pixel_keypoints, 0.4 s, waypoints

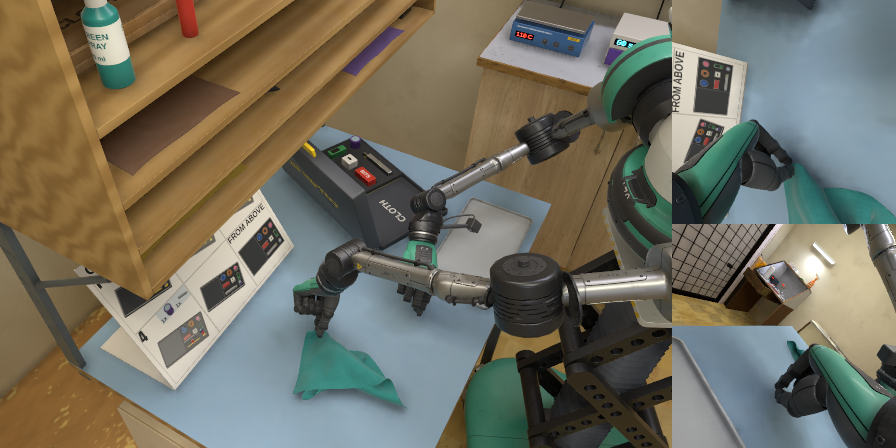R 170 175 1237, -15 90 41, -7 41 -91, 0, tips 14 39 123, 19 50 125, 6 44 69, -10 41 61, -22 40 55. L -36 210 1206, -12 95 30, 44 32 -84, 0, tips 15 -38 125, 17 -52 126, 6 -45 63, -10 -43 56, -22 -42 51. Base. Camera 1846, 0 -70 -71

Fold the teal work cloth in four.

R593549500580621500581628500t500504499i499501500m500500500r500500500l500500500 L488572500484657500479650500t501489497i501512496m500500500r500500500l500500500 B500500500
